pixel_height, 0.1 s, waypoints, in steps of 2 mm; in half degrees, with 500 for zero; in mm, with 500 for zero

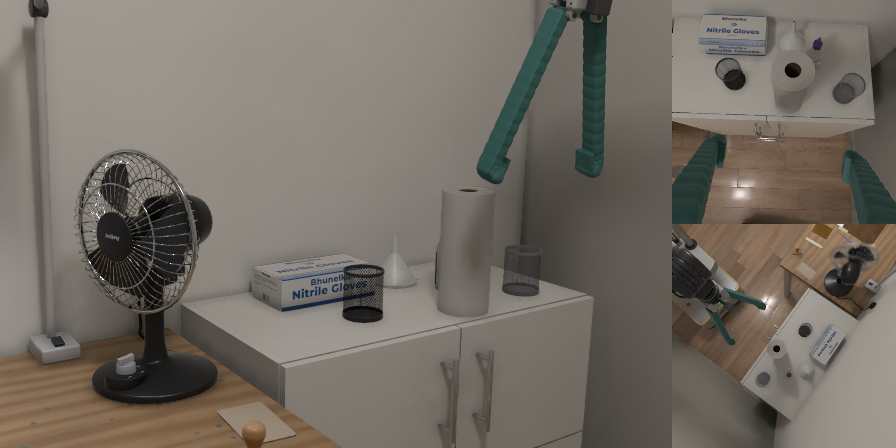R 342 176 1338, -11 98 17, 87 1 50, 190. Camera 1203, 0 20 98, 100 -2 0

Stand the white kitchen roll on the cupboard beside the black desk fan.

R533170512510499506500
